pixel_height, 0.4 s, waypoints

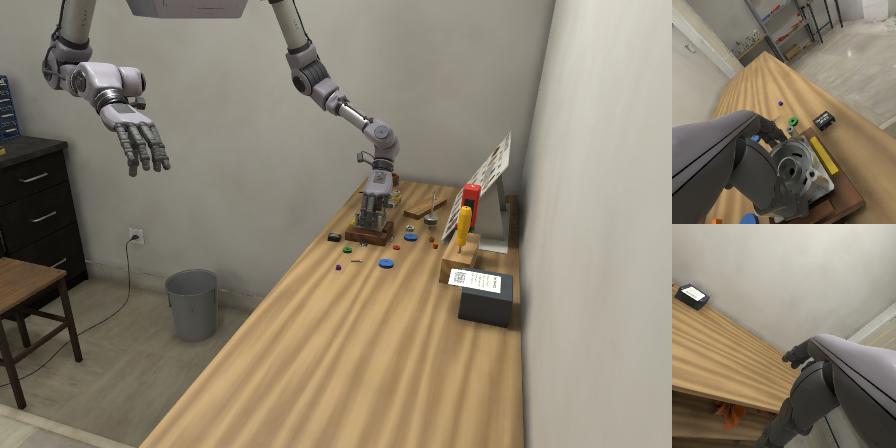R -371 317 951, 18 93 -31, 73 -34 -60, 96, tips 15 -12 123, 26 105 124, 5 106 125, -16 106 122, -40 102 103. L 121 592 1383, -1 100 0, 29 0 96, 77, tips 15 -3 125, 25 -94 126, 5 -95 125, -12 -42 56, -28 -39 51. Base. Camera 658, 1 41 91, 100 -3 0

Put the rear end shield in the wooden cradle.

R146167341 L369217058500500500485t502470498i499514501m500517499r500501500l500500501 B500500500
